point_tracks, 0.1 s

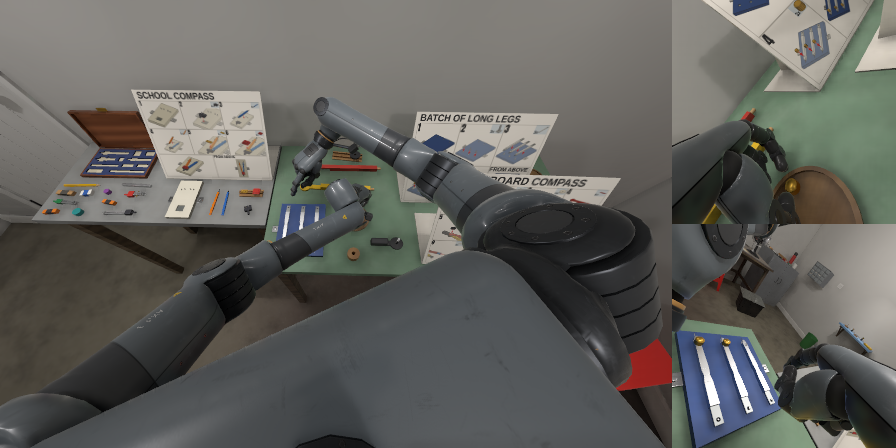R -93 -134 742, -14 56 82, -79 43 -43, 0, tips 35 77 94, 30 110 120, 6 40 65, -13 38 59. L 80 -54 800, -1 48 88, -52 75 -41, 12, tips 18 -26 108, 26 -66 109, 6 -43 75, -13 -40 67. Base. Head -24 61. Camera 696, 0 -48 -88
0: (308.4, 152.9, 0.645)
1: (309.5, 181.4, 0.747)
2: (304.4, 183.6, 0.738)
3: (0.035, 0.077, 0.094)
4: (0.030, 0.110, 0.120)
5: (0.006, 0.040, 0.065)
6: (-0.013, 0.038, 0.059)
10: (361.1, 186.9, 0.695)
11: (355.2, 211.0, 0.793)
12: (359.4, 204.6, 0.807)
13: (0.018, -0.026, 0.108)
14: (0.026, -0.066, 0.109)
15: (0.006, -0.043, 0.075)
16: (-0.013, -0.040, 0.067)
base: (0.000, 0.000, 0.000)
head: (-0.413, 1.073)

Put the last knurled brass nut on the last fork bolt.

0: (308.5, 152.9, 0.645)
1: (309.5, 181.5, 0.747)
2: (304.4, 183.6, 0.738)
4: (0.029, 0.110, 0.120)
10: (360.7, 188.7, 0.703)
11: (355.0, 212.3, 0.802)
12: (359.2, 205.9, 0.815)
base: (0.000, 0.000, -0.001)
